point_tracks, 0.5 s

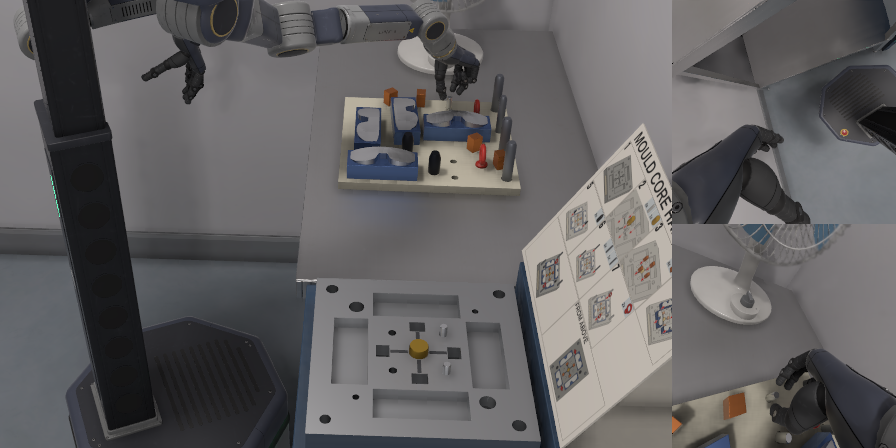R 251 -292 2038, -1 79 61, 74 -41 54, 26, tips 15 26 124, 24 66 125, 6 68 125, -10 40 65, -21 39 59. L -367 -299 2033, -68 65 34, -64 -30 -70, 96, tips 15 12 123, 21 -106 124, 4 -106 125, -13 -107 122, -28 -104 102. Base. Camera 1087, 1 -79 -62
0: (454.2, 40.1, 1.965)
1: (442.1, 93.3, 2.026)
2: (456.1, 86.4, 2.051)
3: (0.015, 0.026, 0.124)
4: (0.024, 0.066, 0.125)
5: (0.006, 0.068, 0.125)
6: (-0.010, 0.040, 0.065)
7: (-0.021, 0.039, 0.059)
10: (201.7, 47.2, 1.991)
11: (146.4, 75.7, 1.992)
12: (187.4, 96.9, 2.073)
13: (0.015, 0.012, 0.123)
14: (0.021, -0.106, 0.124)
15: (0.004, -0.106, 0.125)
16: (-0.013, -0.107, 0.122)
17: (-0.028, -0.104, 0.102)
base: (0.000, 0.000, 0.000)

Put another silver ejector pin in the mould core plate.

0: (453.0, 47.0, 1.974)
1: (441.6, 99.8, 2.036)
2: (455.1, 92.8, 2.060)
3: (0.015, 0.027, 0.124)
4: (0.024, 0.067, 0.125)
5: (0.006, 0.067, 0.125)
6: (-0.010, 0.040, 0.067)
